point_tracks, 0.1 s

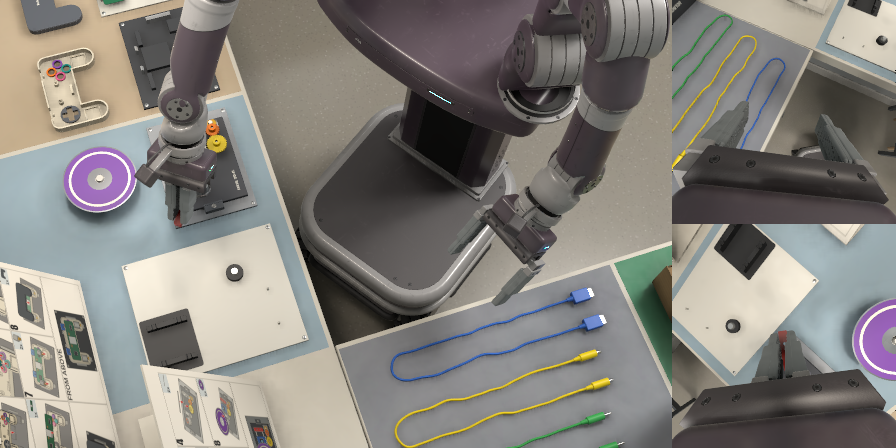R -245 -20 1579, -12 73 67, -94 -30 15, 11. L 218 73 1522, -54 68 49, -59 -72 36, 94. Base. Camera 1521, 4 -40 -92
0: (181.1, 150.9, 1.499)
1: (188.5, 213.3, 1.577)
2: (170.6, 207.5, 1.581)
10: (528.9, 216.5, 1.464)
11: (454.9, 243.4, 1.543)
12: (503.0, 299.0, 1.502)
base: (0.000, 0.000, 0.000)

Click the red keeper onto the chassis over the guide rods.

0: (185.8, 137.3, 1.508)
1: (184.5, 197.5, 1.589)
2: (173.9, 192.0, 1.593)
10: (528.8, 216.4, 1.464)
11: (454.9, 243.4, 1.543)
12: (503.0, 299.0, 1.502)
